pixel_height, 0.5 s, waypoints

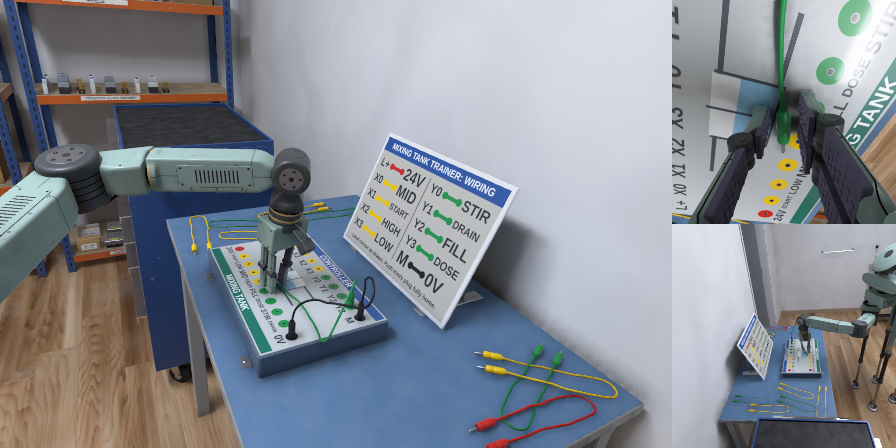R -96 490 752, -13 99 9, -73 -4 -68, 25. Base. Camera 560, 3 43 90, 100 -6 0

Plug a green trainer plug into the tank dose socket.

R274278069500500500475 B500500500
